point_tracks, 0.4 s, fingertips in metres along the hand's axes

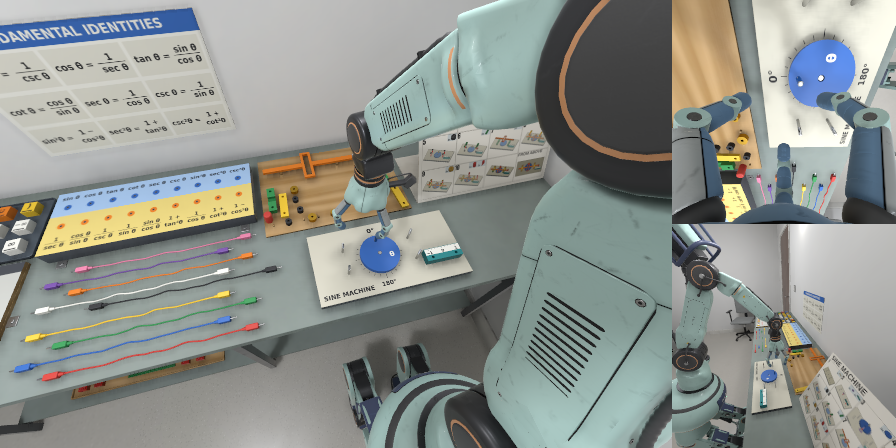R 65 -8 641, 1 55 84, -30 80 -52, 83, tips 0 -49 147, 43 25 147, -44 25 147. Base. Camera 635, 0 -55 -84
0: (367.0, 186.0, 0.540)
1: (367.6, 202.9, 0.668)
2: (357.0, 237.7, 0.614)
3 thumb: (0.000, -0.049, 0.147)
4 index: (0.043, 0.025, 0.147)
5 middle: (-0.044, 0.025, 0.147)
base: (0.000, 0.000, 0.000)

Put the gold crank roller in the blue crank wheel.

0: (338.8, 163.5, 0.577)
1: (342.5, 187.9, 0.697)
2: (334.2, 209.9, 0.659)
3 thumb: (0.000, -0.037, 0.147)
4 index: (0.026, 0.015, 0.147)
5 middle: (-0.027, 0.015, 0.147)
